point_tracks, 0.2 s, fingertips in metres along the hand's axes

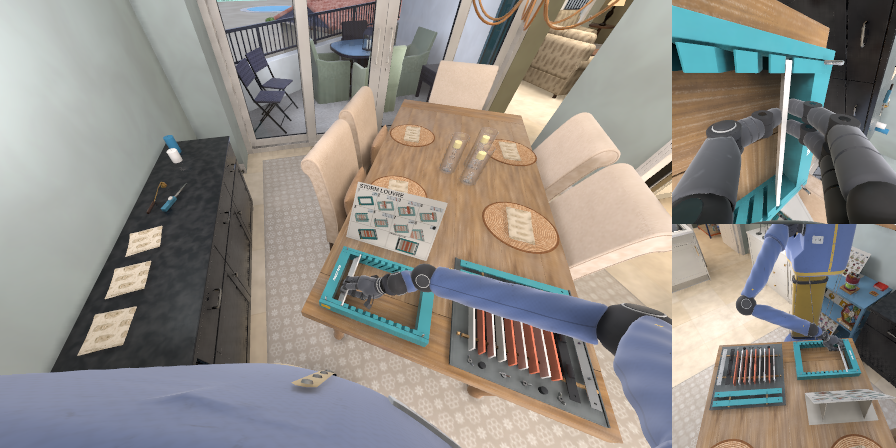R 51 284 971, -62 30 73, -70 -64 -33, 1, tips 0 -12 176, 15 11 178, -15 11 178. Base. Camera 975, 0 -65 -76
0: (367.3, 286.6, 0.884)
1: (348.7, 290.8, 0.974)
2: (345.4, 288.2, 0.967)
3 thumb: (0.000, -0.012, 0.176)
4 index: (0.015, 0.011, 0.178)
5 middle: (-0.015, 0.011, 0.178)
base: (0.000, 0.000, 0.000)

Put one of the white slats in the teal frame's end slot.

0: (366.9, 286.9, 0.884)
1: (348.3, 290.9, 0.975)
2: (345.1, 288.4, 0.968)
3 thumb: (0.000, 0.009, 0.165)
4 index: (0.015, -0.005, 0.170)
5 middle: (-0.015, -0.005, 0.170)
